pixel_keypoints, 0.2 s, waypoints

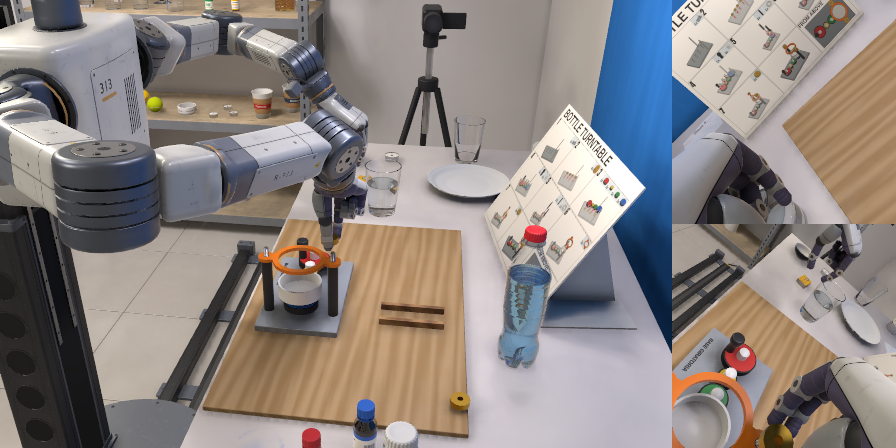R -9 20 1065, -1 89 46, 16 -45 88, 20, tips 15 29 124, 24 64 125, 7 64 125, -10 42 56, -22 42 51. L 25 -138 1420, 0 89 46, -96 -13 25, 14, tips 15 -26 124, 15 -68 126, 6 -43 74, -9 -40 66, -21 -39 59. Camera 689, 0 -89 -46

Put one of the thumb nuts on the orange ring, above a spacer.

R495420512494528518496516505t502513496i499492498m500494498r499501500l500500500 L511321500501401500519403499t500499500i500500500m500500499r500500500l500500500
